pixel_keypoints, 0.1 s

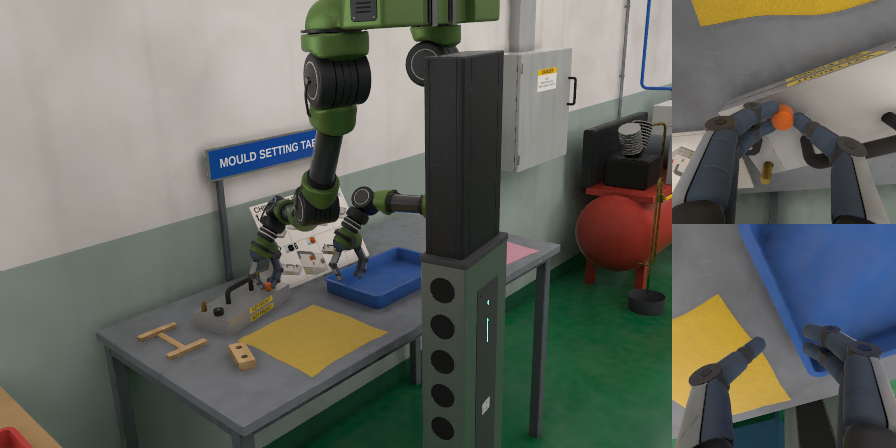R 40 156 1967, 5 95 30, 90 -17 41, 41, tips 0 -29 145, 12 28 146, -12 28 147. L -214 186 1984, 5 95 29, -83 20 -52, 14, tips 0 17 145, 12 -14 146, -12 -15 146. Base. Camera 833, -5 -95 -30

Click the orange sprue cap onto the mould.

R510519500504577501520571499t500500500i500500500m500500500 L427534500428589502433587499t500487495i500511496m500512496 B500500500
